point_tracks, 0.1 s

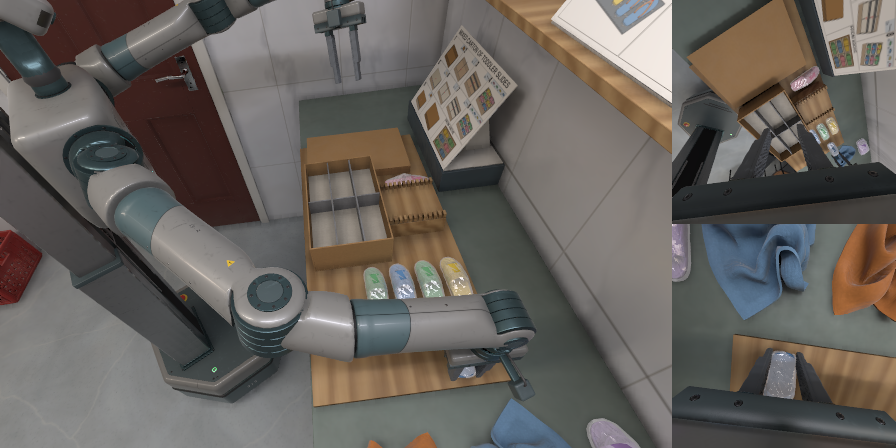R 268 306 689, 8 64 76, -99 14 0, 42. L 33 -407 920, 17 88 45, 92 2 -39, 48. Base. Camera 1631, -8 -64 -76
0: (478.4, 350.5, 0.598)
1: (479.0, 368.6, 0.689)
2: (449.6, 372.7, 0.689)
10: (339.5, 26.6, 0.867)
11: (358.4, 74.1, 0.907)
12: (335.6, 77.9, 0.934)
base: (0.000, 0.000, 0.000)

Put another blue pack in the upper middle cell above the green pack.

0: (484.2, 331.6, 0.553)
1: (482.5, 353.9, 0.644)
2: (453.6, 357.8, 0.644)
10: (339.4, 26.6, 0.867)
11: (358.3, 74.1, 0.907)
12: (335.5, 77.9, 0.934)
